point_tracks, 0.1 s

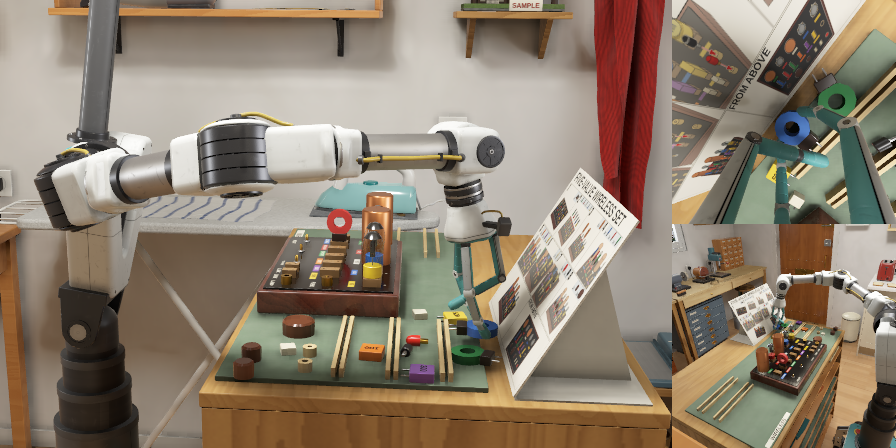R 247 156 1426, 22 94 24, -97 22 3, 64, tips 0 53 154, 28 12 205, -29 11 205. Base. Camera 527, 1 -97 -23
0: (474.4, 250.2, 1.398)
1: (513.6, 314.2, 1.425)
2: (462.7, 325.6, 1.428)
3: (0.000, 0.053, 0.154)
4: (0.028, 0.012, 0.205)
5: (-0.029, 0.011, 0.205)
base: (0.000, 0.000, 0.000)

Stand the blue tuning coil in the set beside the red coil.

0: (467.0, 229.5, 1.434)
1: (498.3, 298.2, 1.446)
2: (456.6, 301.1, 1.469)
3: (0.000, 0.054, 0.154)
4: (0.005, 0.007, 0.201)
5: (-0.006, 0.007, 0.201)
